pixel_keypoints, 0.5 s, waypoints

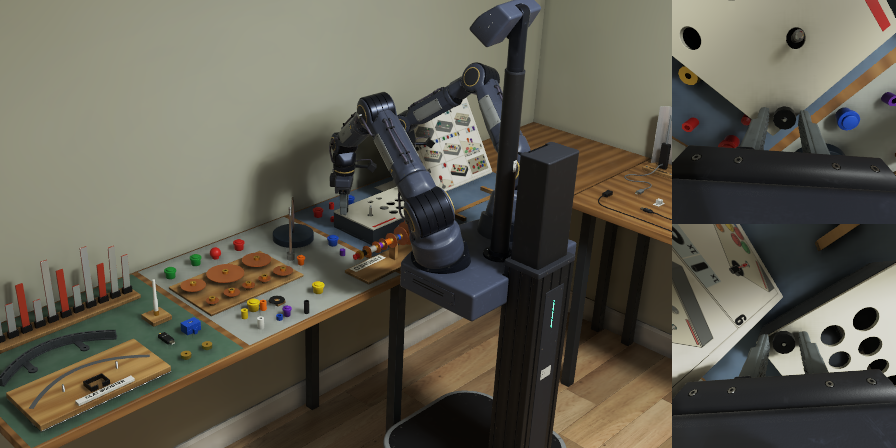R 228 -132 3233, 0 90 44, 28 42 -86, 35. L 26 -51 3066, 0 90 43, -12 43 -89, 35. Base. Camera 1372, 0 -90 -44

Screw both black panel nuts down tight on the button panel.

R567391500558440495574442505 L507423500514478503500471497
